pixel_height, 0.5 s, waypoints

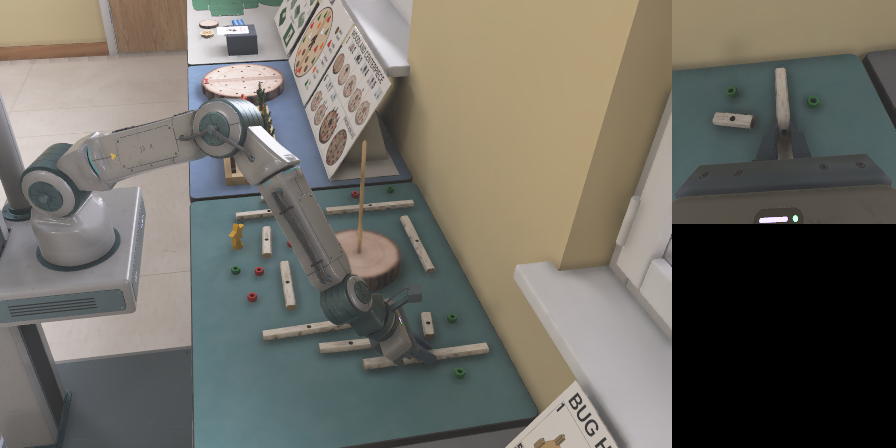R 186 892 813, 69 71 14, 19 0 -98, 18. Camera 910, 1 59 81, 100 -2 0

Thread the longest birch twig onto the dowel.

R423328065500490500494
